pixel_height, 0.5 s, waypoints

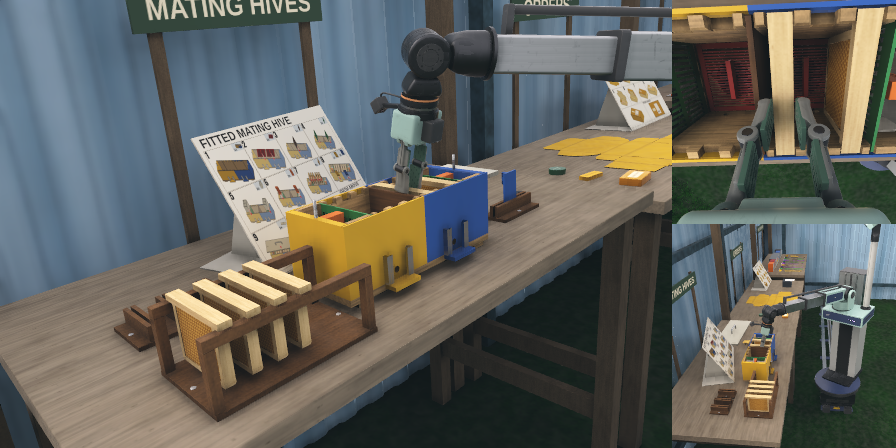R 106 254 972, -15 97 17, 75 0 67, 22. Camera 408, -3 31 95, 100 10 0

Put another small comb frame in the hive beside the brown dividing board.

R399168187503500503505
